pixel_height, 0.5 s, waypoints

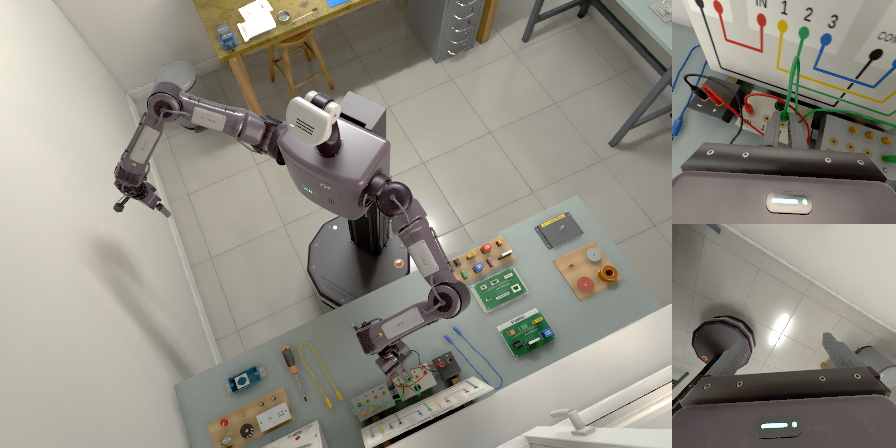R -805 1518 734, 0 100 0, -84 0 54, 110. L 89 1646 137, 46 69 -56, -77 0 -64, 11. Base. Camera 1729, -8 92 39, 100 9 0

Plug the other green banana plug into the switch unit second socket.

R155206211 L407377071501500501489 B500500500
